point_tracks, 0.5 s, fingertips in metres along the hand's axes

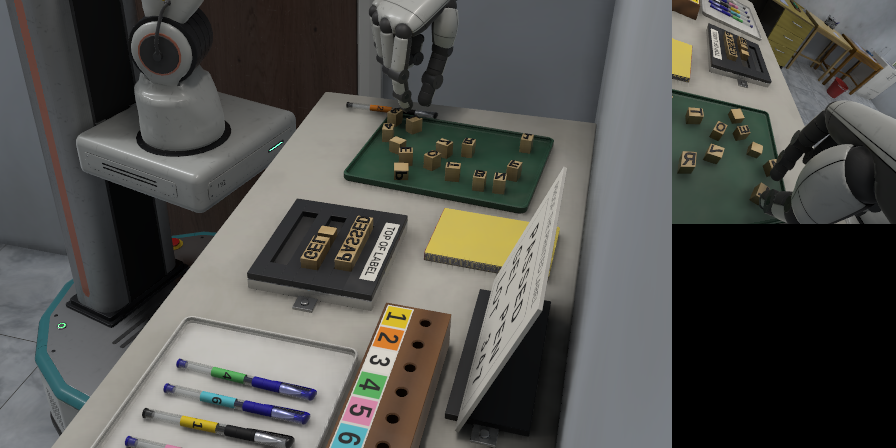R 116 -196 1256, -4 85 52, -82 27 -51, 2, tips 29 48 177, 30 84 178, 7 57 90, -14 54 83, -30 54 78. Camera 598, -2 -83 -55
0: (419.1, 15.5, 1.194)
1: (417.0, 92.1, 1.262)
2: (406.0, 94.8, 1.251)
3 thumb: (0.029, 0.048, 0.177)
4 index: (0.030, 0.084, 0.178)
5 middle: (0.007, 0.057, 0.090)
6 ring: (-0.014, 0.054, 0.083)
7 little: (-0.030, 0.054, 0.078)

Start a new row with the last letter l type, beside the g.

0: (418.4, 15.8, 1.192)
1: (416.3, 92.4, 1.260)
2: (405.3, 95.1, 1.249)
3 thumb: (0.028, 0.048, 0.177)
